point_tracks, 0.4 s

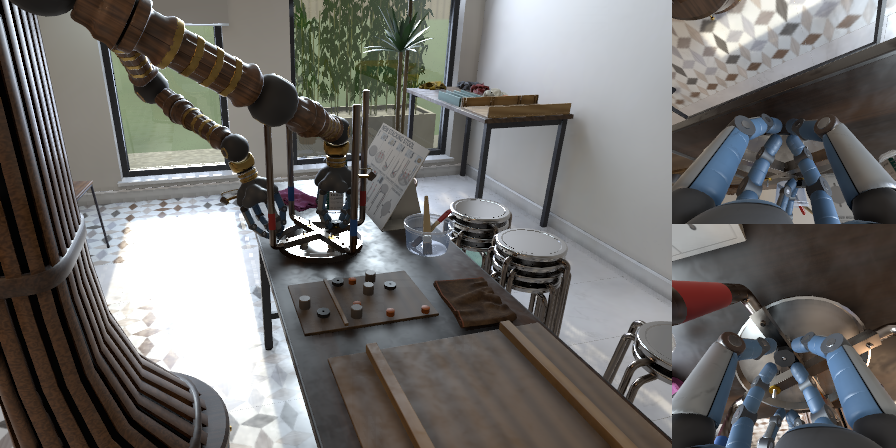R -1 -12 1560, -1 92 40, -67 29 -69, 37, tips 0 -28 179, 29 0 179, 0 29 179, -29 0 179. L -193 22 1559, 37 87 32, -54 -8 84, 16, tips 0 18 179, 18 0 179, 0 -18 179, -18 0 179. Base. Camera 685, 1 -92 -40
0: (335.0, 182.8, 1.512)
1: (340.7, 216.6, 1.580)
2: (328.5, 221.8, 1.541)
3: (0.000, -0.028, 0.179)
4: (0.029, 0.000, 0.179)
5: (0.000, 0.029, 0.179)
6: (-0.029, 0.000, 0.179)
10: (257.1, 195.9, 1.520)
11: (270.8, 229.5, 1.574)
12: (275.8, 230.5, 1.544)
13: (0.000, 0.018, 0.179)
14: (0.018, 0.000, 0.179)
15: (0.000, -0.018, 0.179)
16: (-0.018, 0.000, 0.179)
base: (0.000, 0.000, 0.000)

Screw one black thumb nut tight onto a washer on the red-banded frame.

0: (335.0, 182.8, 1.512)
1: (339.2, 218.2, 1.568)
2: (330.3, 220.1, 1.554)
3: (0.000, -0.010, 0.170)
4: (0.002, 0.000, 0.166)
5: (0.000, 0.003, 0.166)
6: (-0.004, 0.000, 0.167)
10: (257.5, 196.9, 1.522)
11: (270.7, 230.5, 1.577)
12: (276.0, 231.7, 1.546)
14: (0.017, 0.000, 0.179)
15: (-0.001, -0.019, 0.180)
16: (-0.021, 0.001, 0.181)
